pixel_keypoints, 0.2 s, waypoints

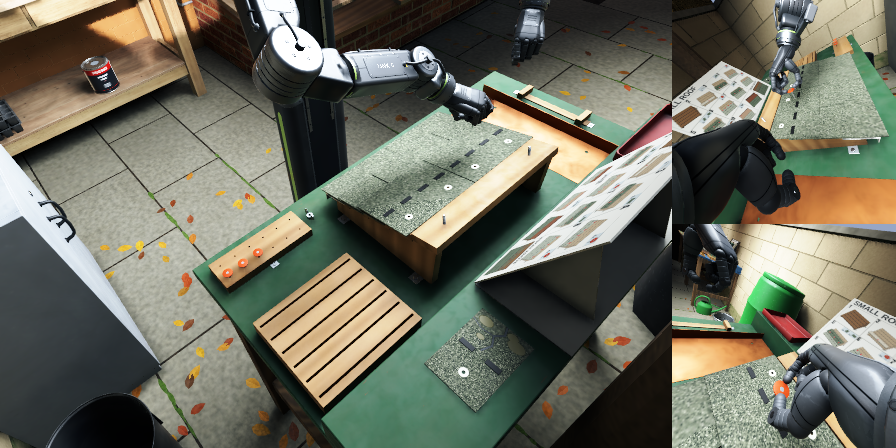R 306 -233 1000, 33 46 82, 92 2 -38, 8, tips 15 25 90, 15 53 91, 6 38 55, -9 35 50, -18 34 45. L 431 -393 1084, 0 66 75, 25 -73 64, 8, tips 14 -25 90, 15 -54 92, 5 -36 62, -9 -34 55, -18 -33 50. Base. Camera 1625, -8 -64 -76

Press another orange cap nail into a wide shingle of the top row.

R649275503645343494655341499t500502499i501498499m500500500r500500500l500500500 L695179506683248506682257507t500500500i501500500m500500500r500499500l500500500 B500500500
